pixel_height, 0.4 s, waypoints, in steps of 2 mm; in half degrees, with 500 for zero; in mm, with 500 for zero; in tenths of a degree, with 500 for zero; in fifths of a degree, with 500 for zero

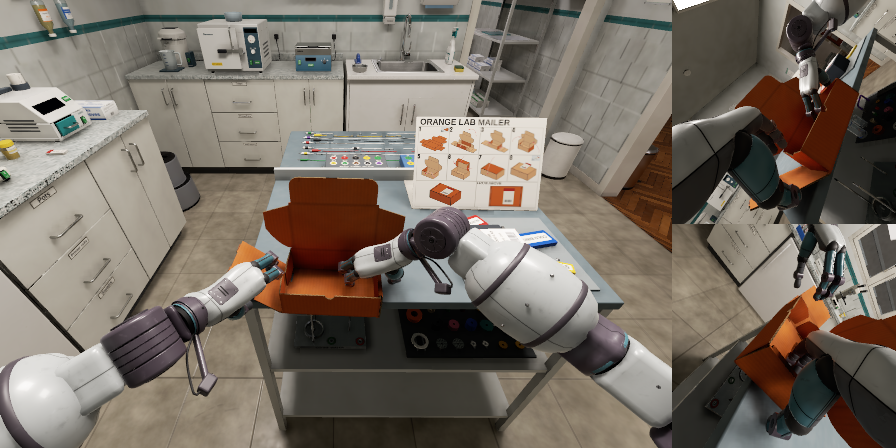R 88 579 518, 3 91 41, -100 2 3, 81, tips 21 7 153, 30 109 154, 5 108 154. L -163 515 433, 7 76 65, -64 53 -56, 68, tips 23 -14 153, 30 -103 155, 6 -103 154. Base. Head 0 38. Camera 1457, 0 62 79, 100 0 0

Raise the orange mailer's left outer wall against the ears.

R370281435500499497499t500500500i503499501m500500500 L226303471510538542501t499501500i500501500m500500500 B500500500 E502499
